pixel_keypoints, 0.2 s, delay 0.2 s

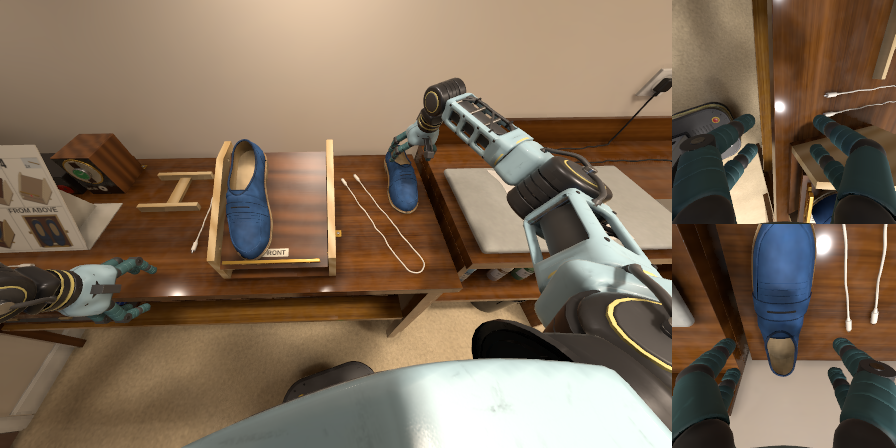R 239 -229 724, -3 27 96, -100 5 -5, 102, tips 19 -59 132, 19 59 131, -19 59 132, -19 -59 131. L -419 137 474, 0 26 96, -3 -96 26, 60, tips 18 38 131, 19 -38 131, -19 -38 131, -19 38 131. Base. Camera 591, 0 -60 -80

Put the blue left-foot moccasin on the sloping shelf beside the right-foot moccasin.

R586362523588396518555399521i500500500m500501500r500500500 L239597499306568498299623501t500500500i500500500m500499500r500500500 B500500500
